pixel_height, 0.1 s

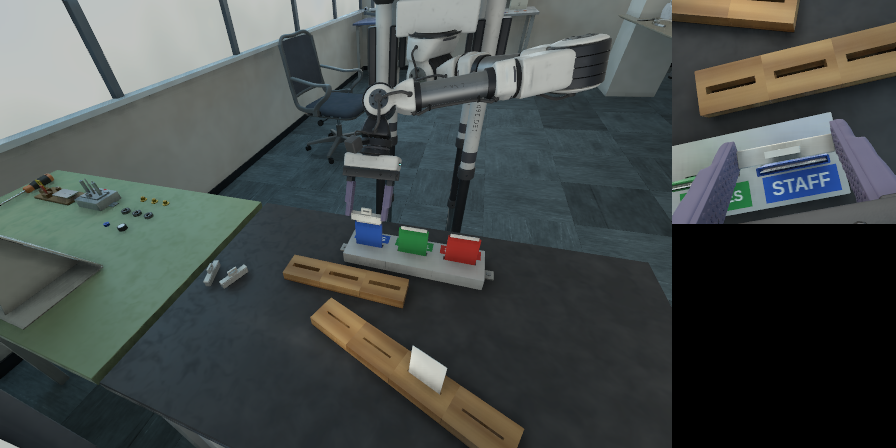R 30 394 532, -18 86 -47, -93 0 36, 67. Base. Camera 523, -6 62 78, 100 9 0

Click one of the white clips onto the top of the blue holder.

R366212127500500500492 B500500500
